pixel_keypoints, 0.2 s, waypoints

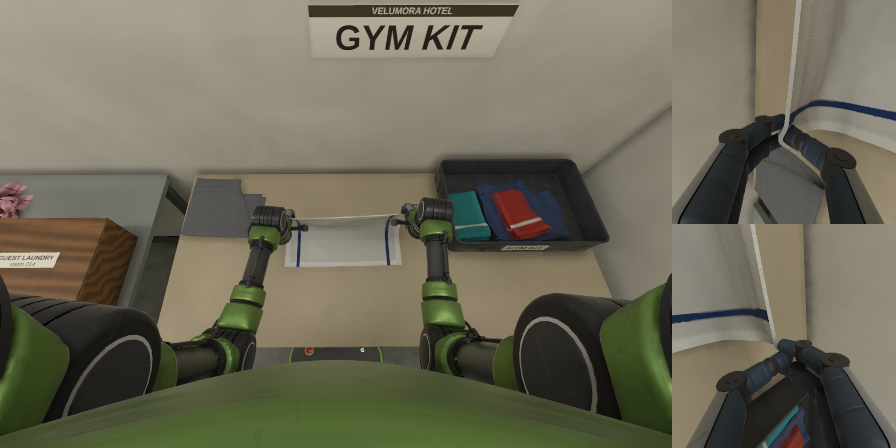R 243 -39 980, -7 -33 94, 0 -94 -34, 0, tips 0 1 142, 12 2 145, -12 -4 144. L -163 -21 997, 6 -33 94, 0 94 33, 0, tips 0 6 145, 12 -4 147, -12 -4 147. Base. Head 0 64. Camera 1028, 0 -44 -90

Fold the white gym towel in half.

R580496510568484509568476510t500525482i500478486m500482489 L445505511453492510454484510t500468479i500527484m500526485 B500500500
